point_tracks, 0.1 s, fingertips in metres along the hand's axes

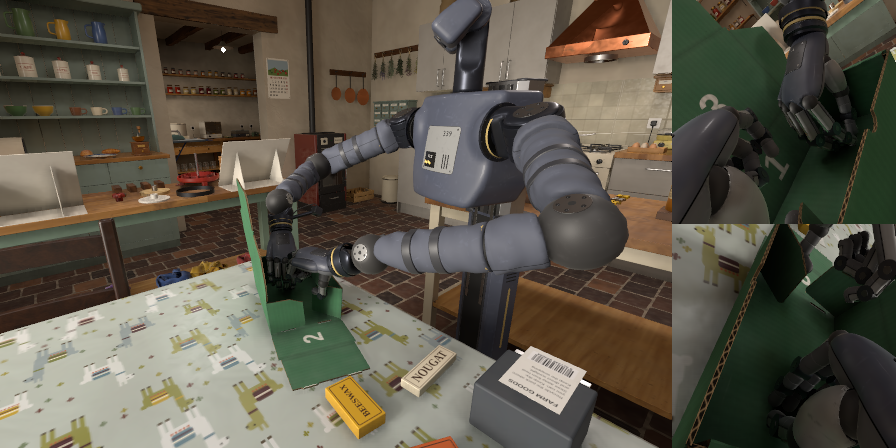R -120 155 888, 1 96 28, 19 28 -94, 4, tips 14 38 123, 21 55 125, 4 58 125, -12 57 121, -28 60 109. L -76 137 768, -37 76 53, 73 60 -34, 33, tips 17 -14 109, 15 -80 110, 6 -44 74, -10 -40 66, -21 -39 60. Base. Camera 433, -1 -95 -30
0: (287.1, 238.7, 0.854)
1: (289.0, 280.1, 0.899)
2: (289.5, 284.1, 0.877)
3 thumb: (0.014, 0.038, 0.123)
4 index: (0.021, 0.055, 0.125)
5 middle: (0.004, 0.058, 0.125)
6 ring: (-0.012, 0.057, 0.121)
7 little: (-0.028, 0.060, 0.109)
10: (320.2, 244.9, 0.704)
11: (309.9, 291.1, 0.759)
12: (293.5, 275.6, 0.777)
13 thumb: (0.017, -0.014, 0.109)
14 index: (0.015, -0.080, 0.110)
15 middle: (0.006, -0.044, 0.074)
16 ring: (-0.010, -0.040, 0.066)
17 little: (-0.021, -0.039, 0.060)
base: (0.000, 0.000, 0.000)

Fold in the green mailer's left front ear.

0: (287.7, 246.4, 0.867)
1: (289.7, 283.7, 0.928)
2: (290.9, 293.2, 0.879)
3 thumb: (0.019, 0.014, 0.127)
4 index: (0.022, 0.067, 0.128)
5 middle: (0.004, 0.058, 0.126)
10: (318.2, 251.4, 0.673)
11: (307.9, 299.3, 0.728)
12: (290.6, 282.8, 0.746)
13 thumb: (0.016, -0.014, 0.109)
